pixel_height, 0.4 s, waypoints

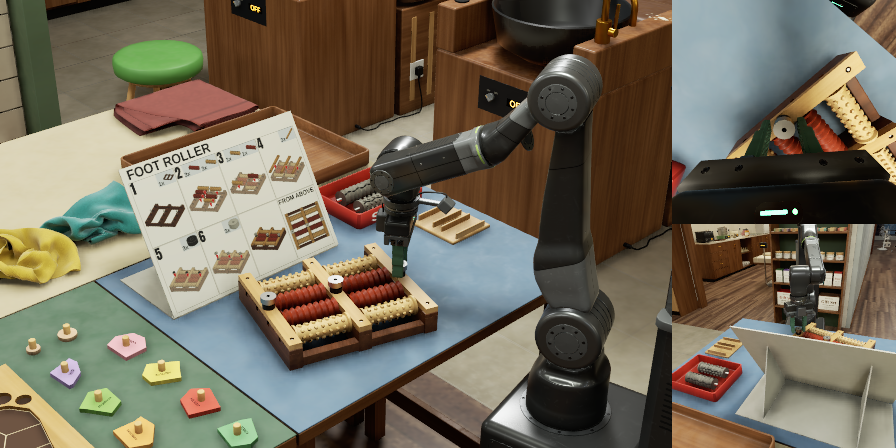R 117 1089 1807, 0 100 0, -21 0 -98, 37. Base. Camera 1168, 0 48 88, 100 1 0

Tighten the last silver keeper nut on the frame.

R399264078500456500499 B500500500
